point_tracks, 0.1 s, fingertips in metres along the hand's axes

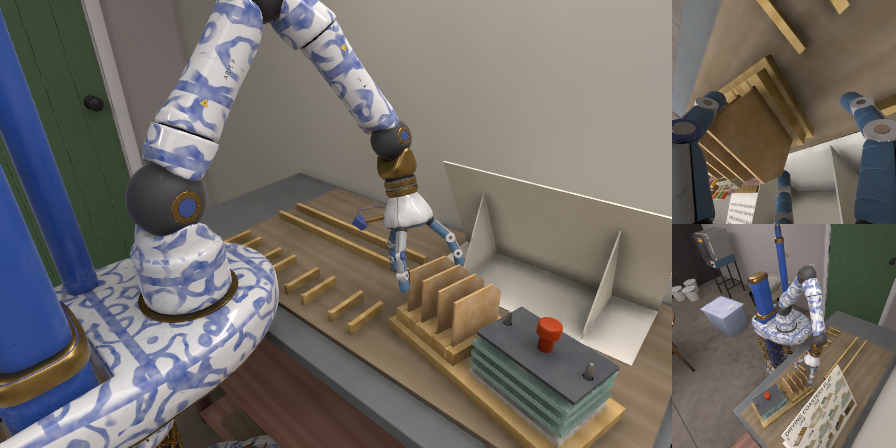R 158 87 825, 23 96 16, 50 -26 83, 136, tips 0 -77 147, 65 37 147, -66 38 147. Base. Camera 1360, -4 -88 -47
0: (404.9, 207.9, 0.806)
1: (402.9, 283.9, 0.761)
2: (430.8, 255.6, 0.890)
3 thumb: (0.000, -0.077, 0.147)
4 index: (0.065, 0.037, 0.147)
5 middle: (-0.066, 0.038, 0.147)
base: (0.000, 0.000, 0.000)

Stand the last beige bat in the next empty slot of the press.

3 thumb: (0.000, -0.076, 0.147)
4 index: (0.065, 0.038, 0.147)
5 middle: (-0.065, 0.038, 0.147)
